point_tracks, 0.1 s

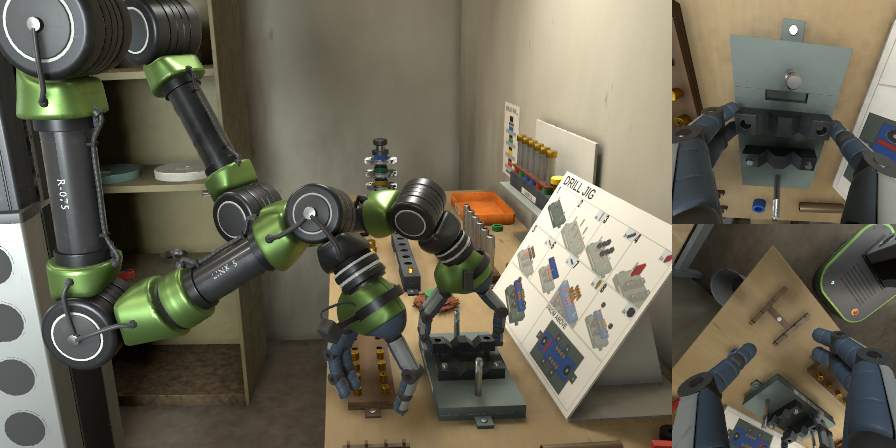R 48 212 782, 5 96 29, -79 -14 60, 62, tips 0 -40 146, 12 39 147, -12 39 147. L 206 188 1012, 4 96 28, 100 -4 -1, 97, tips 0 57 146, 12 -56 147, -12 -56 147. Base. Camera 531, -4 -96 -29
0: (370.2, 303.7, 0.747)
1: (400.5, 401.2, 0.757)
2: (347.3, 381.4, 0.806)
3: (0.000, -0.040, 0.146)
4: (0.012, 0.039, 0.147)
5: (-0.012, 0.039, 0.147)
10: (462.2, 269.1, 0.978)
11: (496.9, 336.4, 1.011)
12: (425.4, 339.4, 1.012)
13: (0.000, 0.057, 0.146)
14: (0.012, -0.056, 0.147)
15: (-0.012, -0.056, 0.147)
base: (0.000, 0.000, 0.000)

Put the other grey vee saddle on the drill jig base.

0: (370.2, 303.6, 0.748)
1: (400.7, 401.3, 0.757)
2: (347.1, 381.4, 0.807)
5: (-0.012, 0.040, 0.147)
10: (462.3, 275.2, 0.981)
11: (492.3, 342.3, 1.014)
12: (430.2, 344.8, 1.015)
13: (0.000, 0.041, 0.147)
14: (0.012, -0.043, 0.148)
15: (-0.012, -0.043, 0.148)
